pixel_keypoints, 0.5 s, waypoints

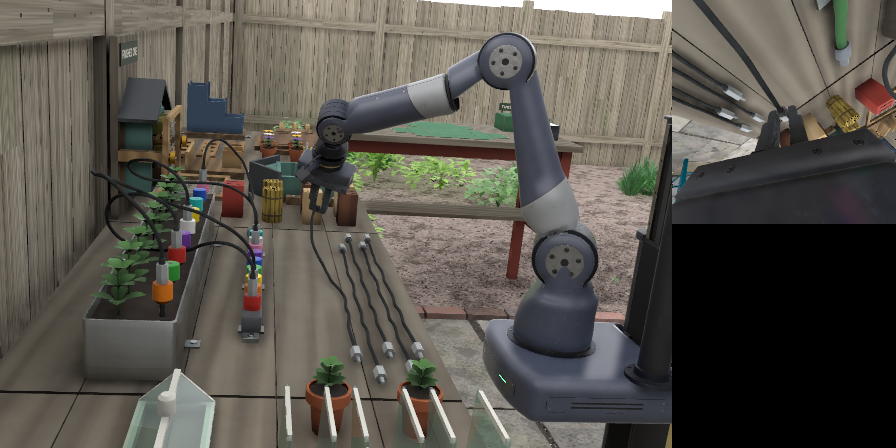R -37 -40 1589, -17 70 69, -93 -34 12, 15. Base. Camera 472, 7 -96 -26

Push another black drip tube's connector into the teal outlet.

R487389494472468474465460478 B500500500
